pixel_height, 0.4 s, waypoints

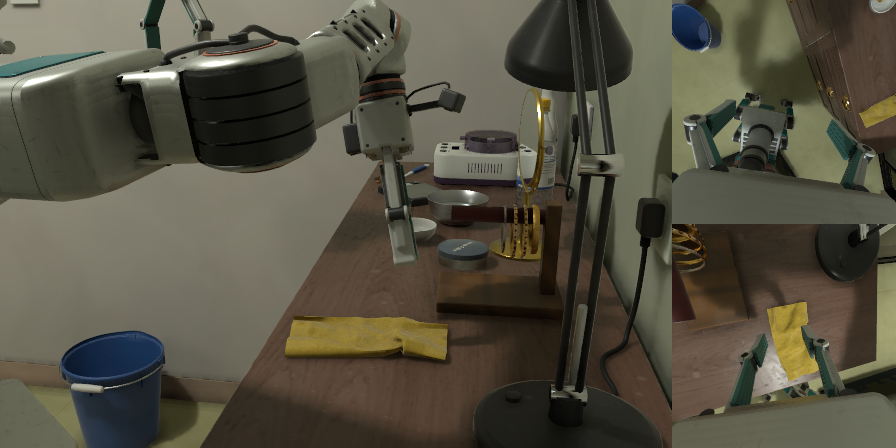R 82 290 829, 15 95 -28, -14 -26 -95, 60. L -251 94 1151, 0 100 0, 66 0 -75, 144. Camera 397, 0 30 95, 100 1 0

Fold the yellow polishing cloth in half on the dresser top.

R400239117507500504500 L177065303
